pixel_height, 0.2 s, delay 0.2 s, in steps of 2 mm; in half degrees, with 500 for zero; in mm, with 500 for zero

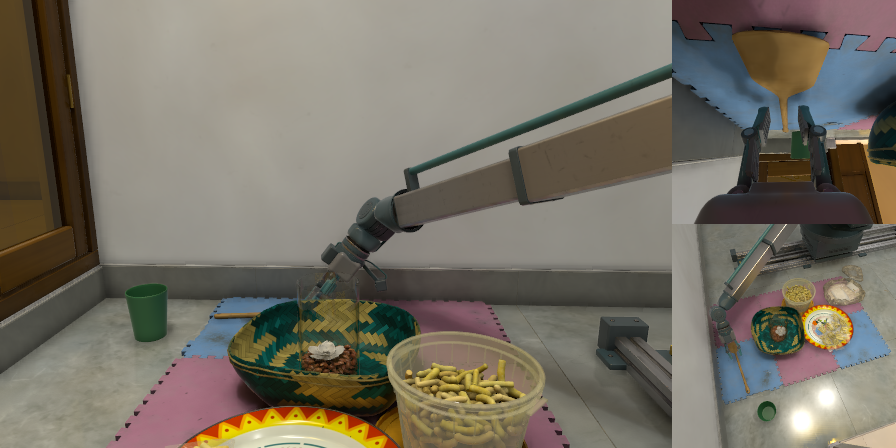R -54 411 1025, -61 79 -3, 5 0 -100, 37. Camera 450, 0 23 97, 100 1 0

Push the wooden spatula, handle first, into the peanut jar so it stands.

R312307014
